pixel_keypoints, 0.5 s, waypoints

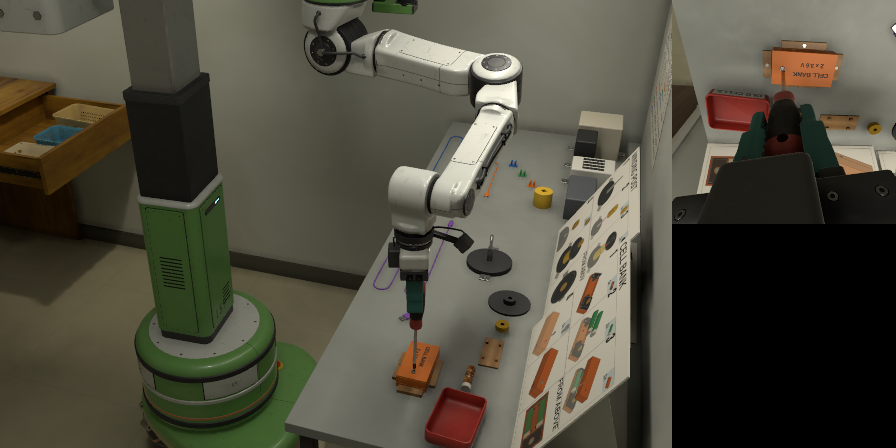R 144 138 1370, 6 87 50, 10 -50 86, 32. Base. Camera 1008, -1 -87 -50

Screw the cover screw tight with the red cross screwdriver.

R577534502577626506577606499 B500500500
